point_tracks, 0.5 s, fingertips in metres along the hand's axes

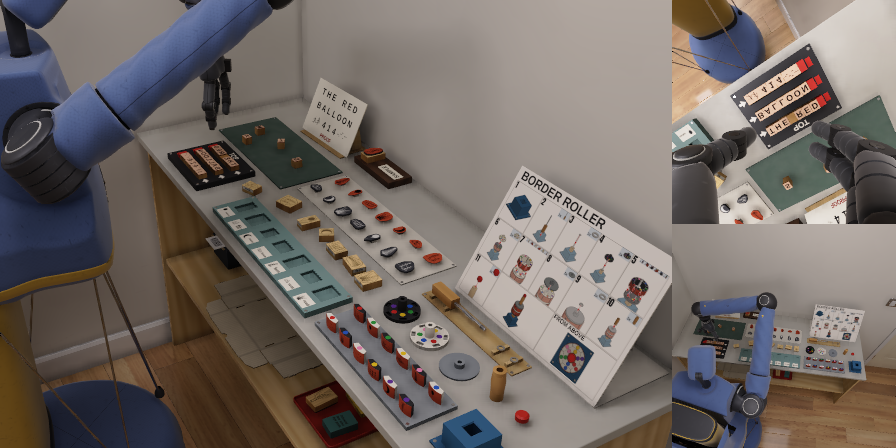R -318 -292 2227, 0 85 52, 10 -52 85, 70, tips 0 -48 177, 15 45 178, -15 45 178. Base. Camera 1065, 0 -85 -52
0: (211.6, 70.1, 2.165)
1: (211.4, 120.1, 2.189)
2: (218.9, 106.2, 2.265)
3 thumb: (0.000, -0.048, 0.177)
4 index: (0.015, 0.045, 0.178)
5 middle: (-0.015, 0.045, 0.178)
base: (0.000, 0.000, 0.000)

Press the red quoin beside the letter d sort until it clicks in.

done
